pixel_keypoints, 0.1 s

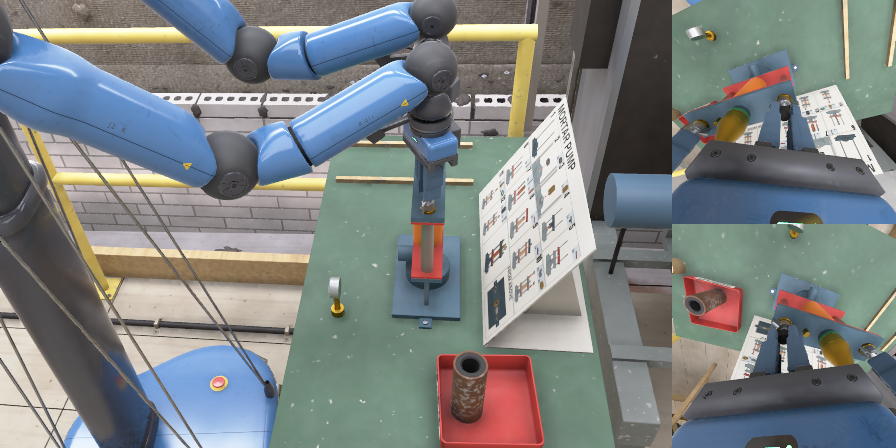R 152 -59 1130, 8 72 69, -36 -62 70, 15. L 172 -169 1244, 8 73 68, 58 -59 56, 15. Base. Camera 1048, -8 -72 -68

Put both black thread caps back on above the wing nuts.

R592356499599458494584431505 L595273499600348503587370496 B500500500
